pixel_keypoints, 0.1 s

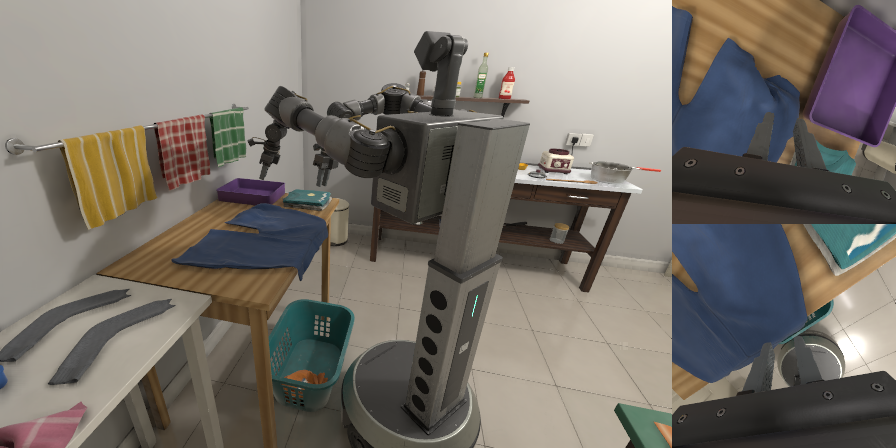R -59 -171 1370, -22 91 36, 60 -16 79, 26. L -319 -214 1432, -37 77 51, 7 -53 85, 26. Base. Camera 714, 2 -91 -42

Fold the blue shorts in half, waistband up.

R491403506 L434397506 B500500500
